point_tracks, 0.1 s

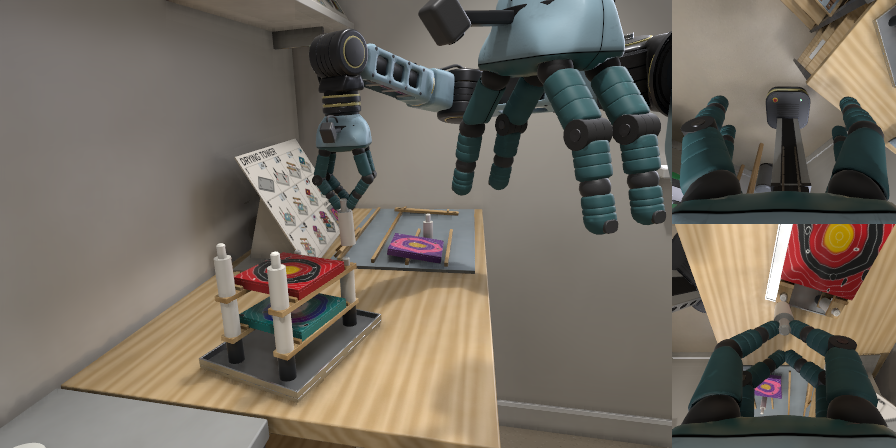R 18 -41 746, 7 96 26, -96 -1 28, 6, tips 18 -10 130, 19 12 131, -19 7 129, -19 -4 129. L 144 -25 325, 6 96 26, -34 -22 91, 112, tips 19 66 131, 19 -66 131, -19 -66 131, -19 66 131. Base. Camera 372, -6 -96 -26
0: (341.7, 122.3, 0.715)
1: (354.1, 197.6, 0.742)
2: (338.6, 197.7, 0.750)
3: (0.018, -0.010, 0.130)
4: (0.019, 0.012, 0.131)
5: (-0.019, 0.007, 0.129)
6: (-0.019, -0.004, 0.129)
10: (548.2, 3.7, 0.294)
11: (480.2, 175.8, 0.385)
12: (623.3, 205.7, 0.265)
13: (0.019, 0.066, 0.131)
14: (0.019, -0.066, 0.131)
15: (-0.019, -0.066, 0.131)
16: (-0.019, 0.066, 0.131)
base: (0.000, 0.000, 0.000)

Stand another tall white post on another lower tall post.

0: (340.7, 123.4, 0.713)
1: (350.8, 199.0, 0.741)
2: (338.8, 199.0, 0.747)
3: (0.018, 0.001, 0.126)
4: (0.019, -0.006, 0.122)
5: (-0.019, -0.006, 0.123)
6: (-0.019, 0.007, 0.122)
10: (548.7, 3.1, 0.295)
11: (480.7, 175.1, 0.386)
12: (623.7, 204.6, 0.266)
